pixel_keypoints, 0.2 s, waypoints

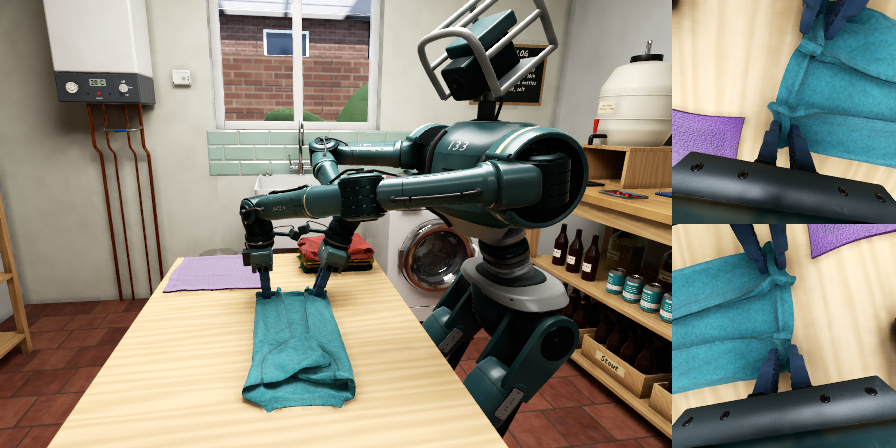R -45 163 989, -35 92 18, -16 -25 95, 15. L -170 166 978, 6 96 27, 15 25 -96, 15. Base. Camera 1230, 1 -97 -26

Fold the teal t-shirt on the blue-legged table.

R498534498482603502480596495 L425533497430606501430599493 B500500500
